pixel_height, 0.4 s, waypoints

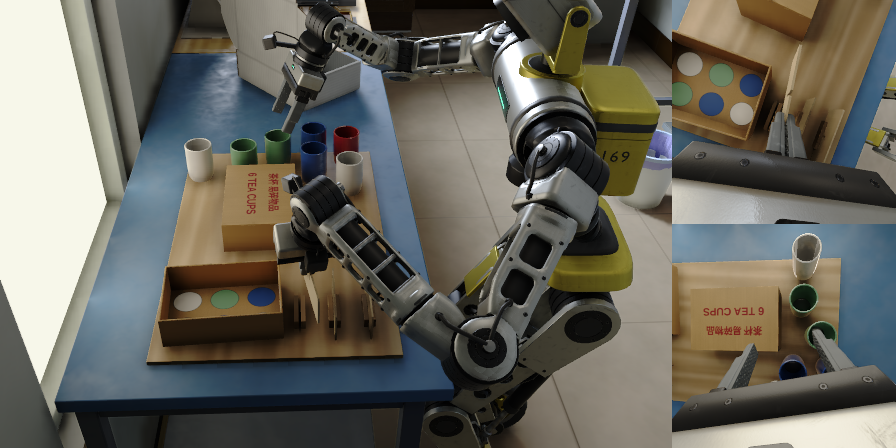R -98 688 1256, -41 91 -12, -28 -1 96, 77. L -36 742 853, -9 91 41, 98 0 22, 2. Base. Camera 860, 1 61 79, 100 -1 0

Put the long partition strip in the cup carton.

L293260130500465500498 B500500500
